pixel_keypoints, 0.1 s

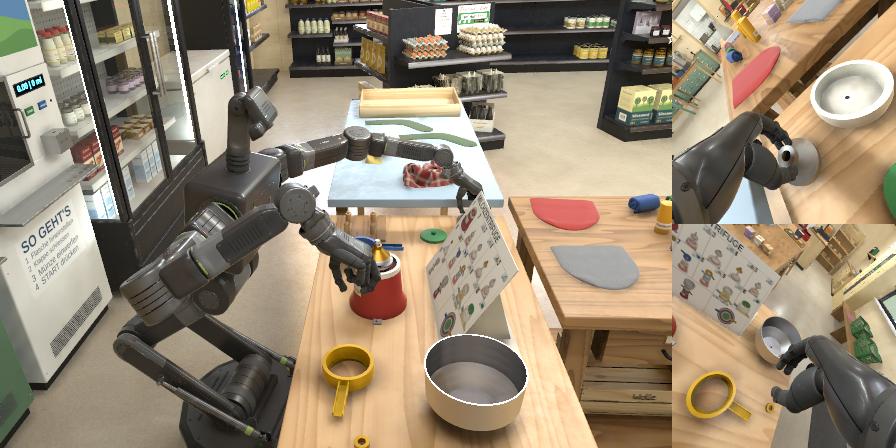R 36 126 1087, 4 88 47, 100 0 -9, 26, tips 15 26 124, 24 67 126, 6 67 125, -10 40 66, -21 39 60. L 473 -48 1903, 4 88 47, -97 -9 25, 29, tips 15 -23 125, 24 -66 126, 6 -68 126, -10 -41 66, -22 -39 59. Base. Camera 922, -4 -88 -47

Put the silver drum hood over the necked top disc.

R515514500503591500529591500t500499500i500501500m500500500r500500500l500500500 L634432500626477499636479501t500491498i499504498m500505498r500500497l501500497 B500500500
